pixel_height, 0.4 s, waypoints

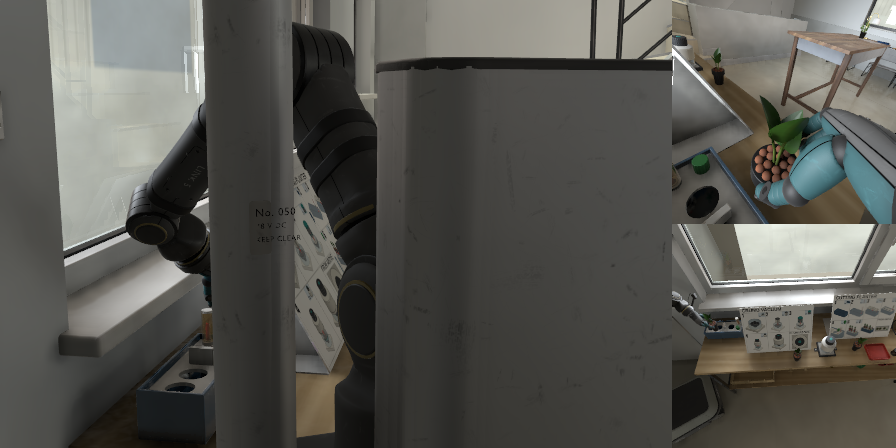R -153 305 1050, -13 84 53, 97 0 23, 29, tips 12 10 104, 12 66 106, 5 38 52. Base. Camera 487, 0 18 98, 100 0 0

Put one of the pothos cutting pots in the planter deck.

R211301160500500500485t502510499i501489499m500500500 B500500500
